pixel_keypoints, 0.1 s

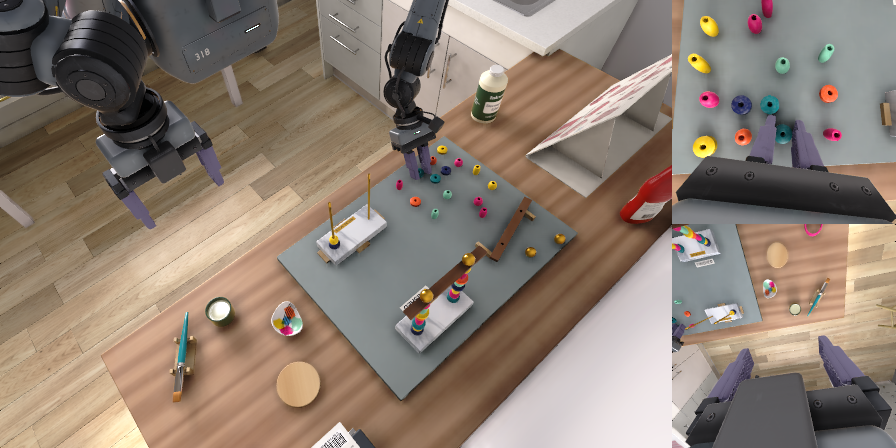R -207 -39 589, 6 54 84, -77 56 -31, 94. L 208 -131 1093, 29 83 49, -87 44 -23, 25. Base. Camera 894, -6 -54 -84

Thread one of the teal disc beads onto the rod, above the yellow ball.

R307359500 L573350497576423498589413496 B500500500
